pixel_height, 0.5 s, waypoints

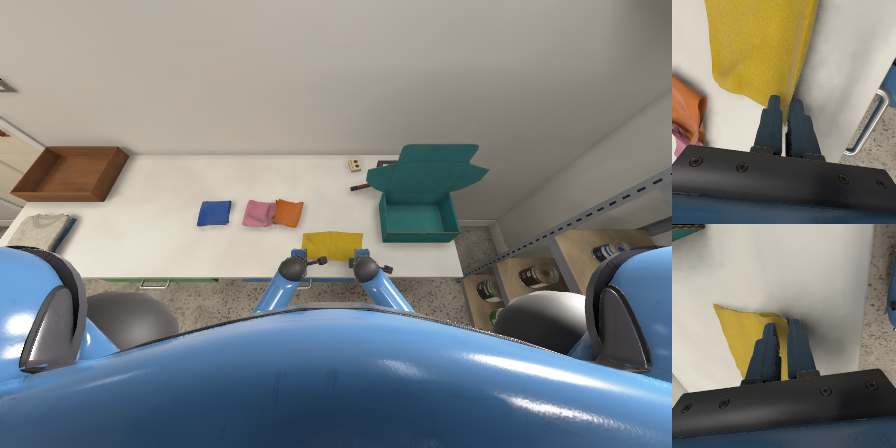R 90 849 281, 0 88 47, 0 47 -88, 13. L -129 849 282, 1 88 47, -2 47 -88, 11. Base. Head 0 63. Camera 872, 0 89 46, 100 0 0

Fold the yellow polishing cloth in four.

R358260033490500500510 L302260033490500500515 B500500500
